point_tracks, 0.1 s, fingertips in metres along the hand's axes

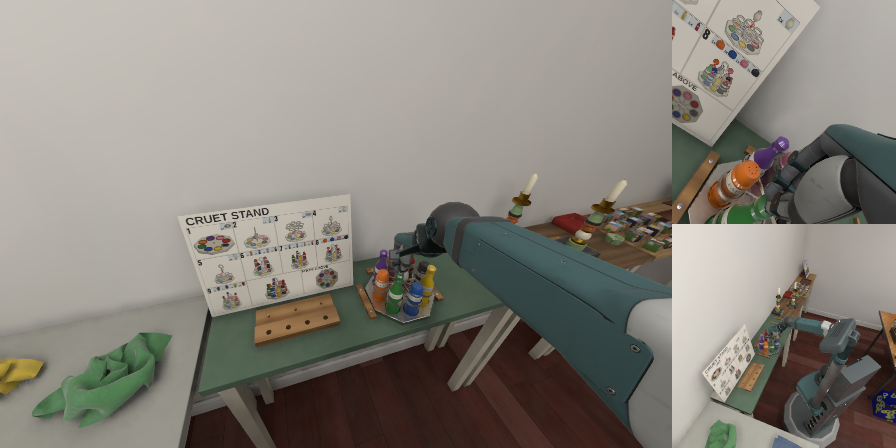R 162 114 560, 0 83 55, -7 -55 83, 0, tips 15 43 124, 23 52 125, 6 50 125. Base. Camera 570, 0 -83 -55
0: (408.4, 229.1, 0.494)
1: (401.1, 271.3, 0.552)
2: (398.6, 265.6, 0.569)
3 thumb: (0.015, 0.043, 0.124)
4 index: (0.023, 0.052, 0.125)
5 middle: (0.006, 0.050, 0.125)
base: (0.000, 0.000, 0.000)

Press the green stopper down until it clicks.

0: (408.5, 226.8, 0.490)
1: (401.1, 269.5, 0.548)
2: (398.6, 263.7, 0.565)
3 thumb: (0.015, 0.049, 0.122)
4 index: (0.023, 0.052, 0.124)
5 middle: (0.006, 0.048, 0.124)
